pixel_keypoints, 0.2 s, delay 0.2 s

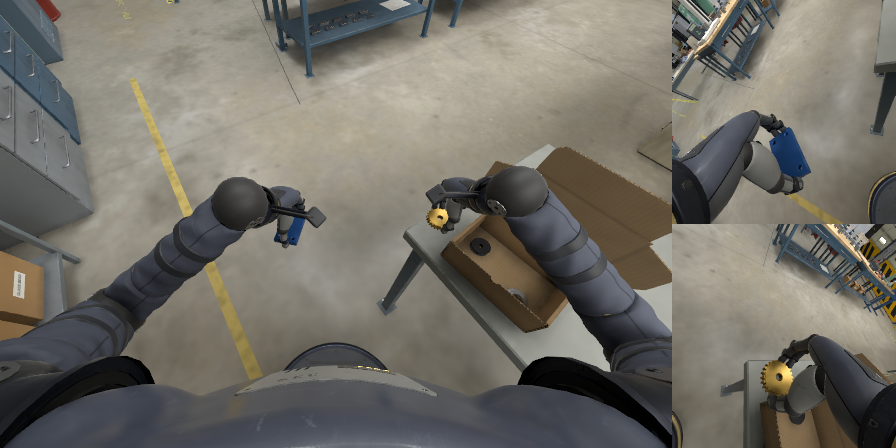R 241 -18 592, 0 58 82, 0 -82 58, 49, tips 16 13 124, 24 78 126, 6 76 125, -10 43 56, -22 42 51. L -99 4 580, -2 58 81, -21 79 -57, 75, tips 15 -3 125, 23 -93 126, 6 -93 125, -10 -42 56, -22 -42 51. Base. Head 0 59. Camera 1440, 0 -52 -85

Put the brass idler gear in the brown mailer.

R625430496607501504602473490t500518498i499491499m500491498r500500500l500500500 L447447496449524504460481490t500483500i499508501m500509500r500500500l501501501 B533500487 E500500
